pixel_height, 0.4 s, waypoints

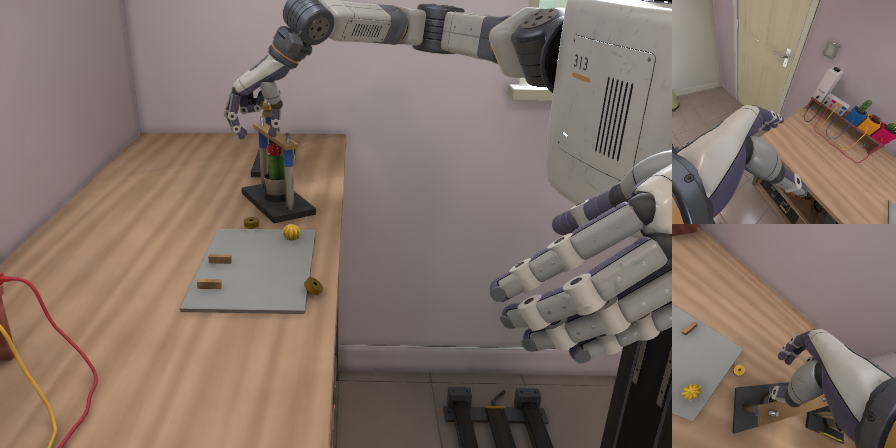R -147 333 1140, 3 100 1, -100 3 3, 41, tips 15 19 124, 23 75 125, 7 74 125, -10 40 66, -21 39 59. L 134 188 360, -66 62 43, 54 -1 84, 96, tips 15 12 123, 21 -106 124, 4 -106 125, -13 -107 122, -28 -104 102. Base. Camera 513, 0 42 91, 100 0 0

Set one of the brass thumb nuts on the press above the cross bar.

R249177100501553503501t500500500i500500500m500500500r500500500l500500500 L544254325 B500500500
